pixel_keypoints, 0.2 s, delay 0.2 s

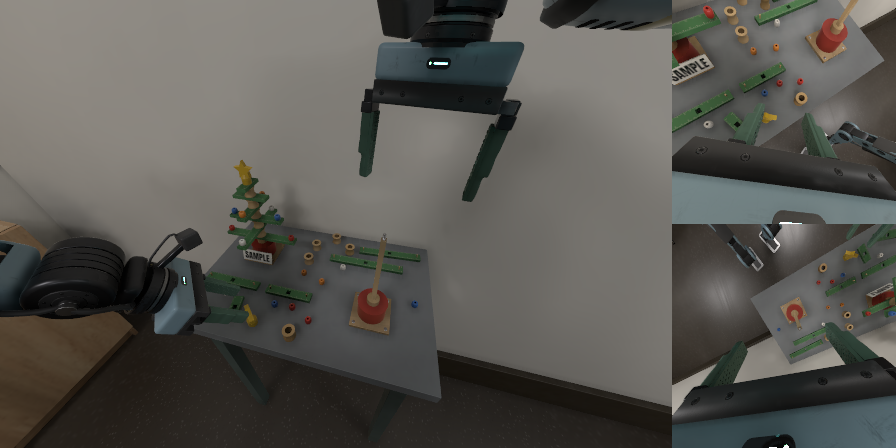R 92 -56 263, -4 83 56, -88 -30 38, 110. L -186 146 415, 54 41 74, 53 53 -67, 53. Base. Head 0 38. Camera 1297, 0 -79 -62

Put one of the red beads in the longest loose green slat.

R651252563667460507560411569 L367574532429605575416582522 B500500500
